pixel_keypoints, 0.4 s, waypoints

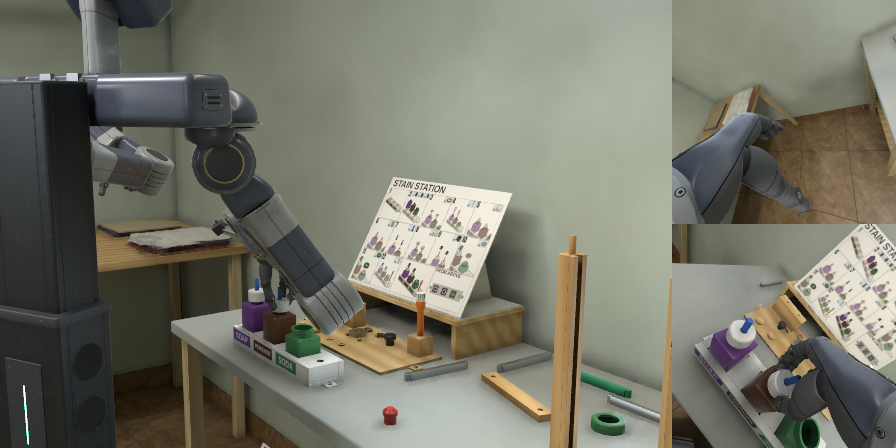R -127 170 1612, 0 99 17, 59 -14 80, 31, tips 7 23 123, 25 67 125, 7 72 126, -11 43 56, -22 42 51. L -577 -92 1957, 0 99 17, -45 15 -88, 96, tips 15 12 123, 21 -106 124, 4 -106 125, -13 -107 122, -28 -104 102. Base. Camera 564, 0 -99 -17

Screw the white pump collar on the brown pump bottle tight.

R441534500434619498451610501t500498500i500502500m500502500r500500500l500500500 L281379500267450500298443500 B500500500
